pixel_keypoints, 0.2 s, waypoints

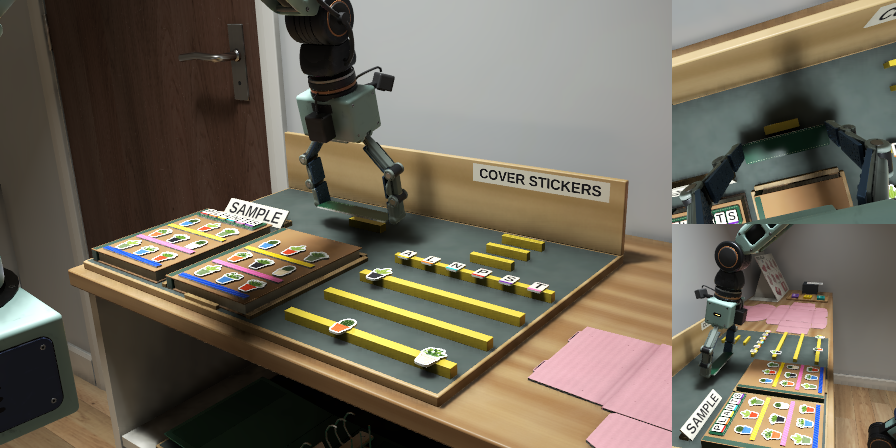R 33 -22 1128, 19 86 47, 75 18 -64, 127. Camera 400, -6 -94 -33

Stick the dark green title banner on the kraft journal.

R485368467465472468542498468
